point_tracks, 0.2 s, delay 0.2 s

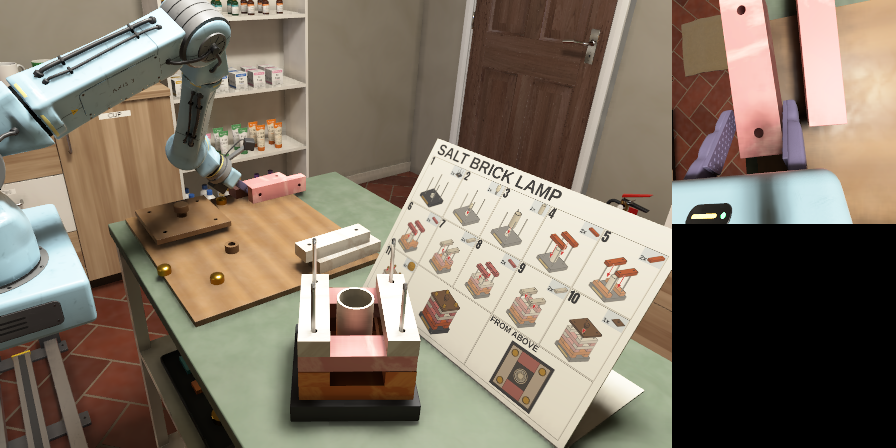R -218 -85 1272, 55 42 72, 62 37 -69, 49. Base. Camera 544, 2 -89 -46
0: (211.4, 164.0, 1.186)
1: (239.7, 184.2, 1.296)
2: (253.7, 193.3, 1.249)
base: (0.000, 0.000, 0.000)

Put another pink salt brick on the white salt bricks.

0: (210.7, 164.3, 1.188)
1: (240.6, 185.4, 1.292)
2: (251.3, 192.4, 1.256)
